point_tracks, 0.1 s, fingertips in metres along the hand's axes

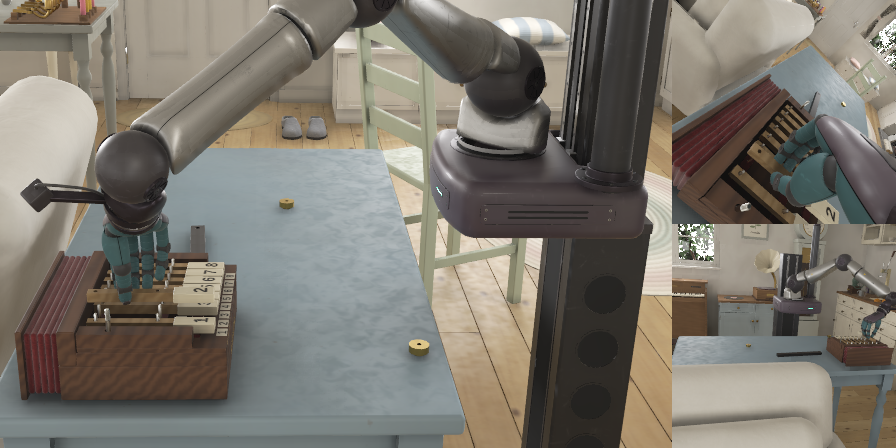R -260 79 1240, -3 90 43, -22 -43 88, 7, tips 15 35 124, 21 58 125, 4 57 125, -13 54 121, -28 55 109. Base. Camera 1431, 2 -93 -36
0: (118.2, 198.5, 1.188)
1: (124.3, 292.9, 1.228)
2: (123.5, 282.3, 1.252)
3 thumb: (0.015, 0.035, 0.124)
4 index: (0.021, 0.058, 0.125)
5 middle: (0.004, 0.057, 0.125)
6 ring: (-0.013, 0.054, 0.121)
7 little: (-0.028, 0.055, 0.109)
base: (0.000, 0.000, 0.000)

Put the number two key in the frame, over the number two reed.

0: (118.3, 200.6, 1.188)
1: (124.2, 293.6, 1.231)
2: (123.6, 285.7, 1.248)
3 thumb: (0.016, 0.050, 0.119)
4 index: (0.021, 0.049, 0.122)
5 middle: (0.004, 0.053, 0.123)
6 ring: (-0.012, 0.051, 0.121)
